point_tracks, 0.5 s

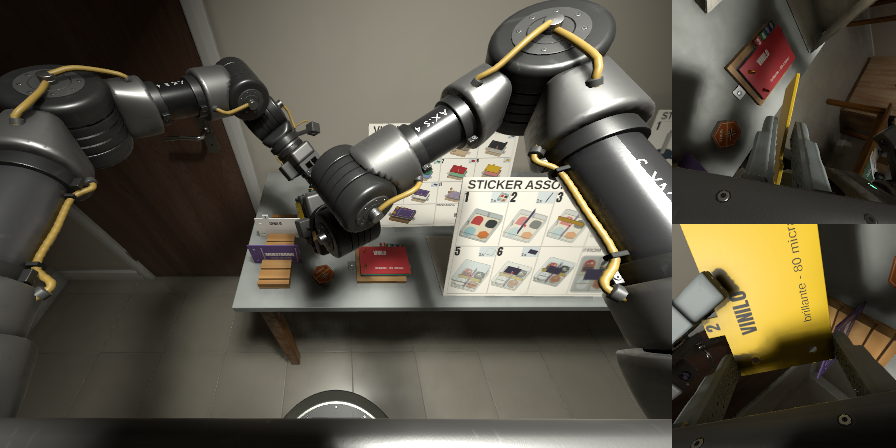R -64 -9 560, -39 -6 92, 26 95 17, 84. L -20 -66 584, 61 74 29, 38 4 -92, 14. Base. Head 0 50. Camera 617, 0 -64 -77
0: (325.1, 222.0, 0.450)
1: (299.3, 196.1, 0.551)
2: (312.3, 241.4, 0.569)
10: (291.5, 151.4, 0.550)
11: (328.8, 193.6, 0.568)
12: (323.6, 194.5, 0.600)
base: (0.000, 0.000, 0.000)
head: (0.002, 0.872)

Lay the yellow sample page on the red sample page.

0: (335.9, 218.4, 0.467)
1: (315.1, 206.4, 0.583)
2: (324.4, 246.7, 0.577)
10: (270.8, 142.0, 0.551)
11: (308.3, 184.7, 0.572)
12: (304.4, 185.5, 0.604)
